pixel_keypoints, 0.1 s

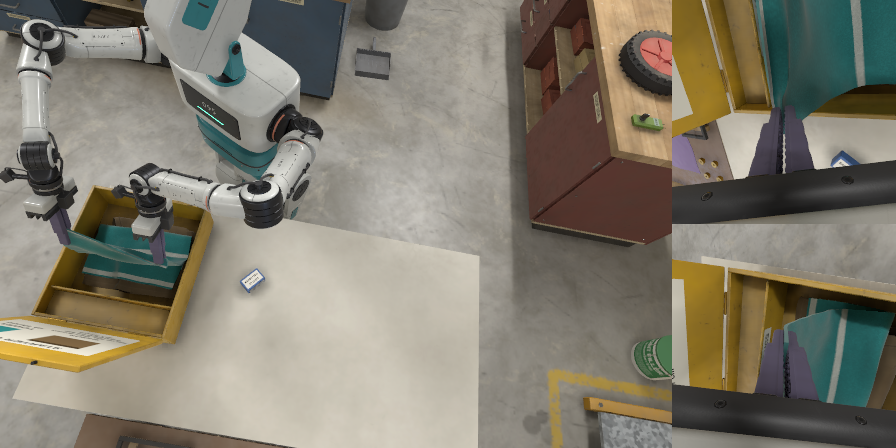R -729 39 1103, -16 76 63, 9 -63 77, 3. L -480 91 1111, -17 75 64, 9 -63 77, 4. Base. Camera 1330, 11 -41 -90

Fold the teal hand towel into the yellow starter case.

R219476503230530506233525500 L318507503325553500322559506 B500500500
